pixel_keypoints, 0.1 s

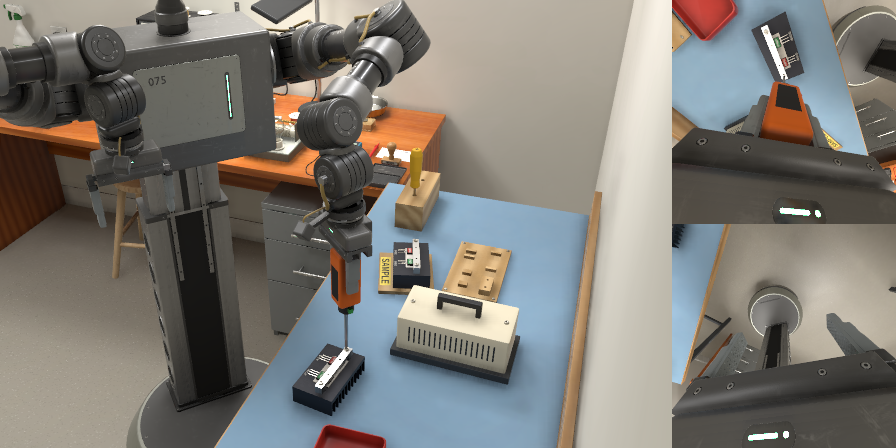R -354 -23 1253, 2 85 52, -90 24 -36, 110. L 16 95 1228, 2 85 52, -44 -46 77, 42. Base. Camera 941, -1 -85 -52

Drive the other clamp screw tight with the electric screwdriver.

R290388499 L508497504501573500515597506 B500500500
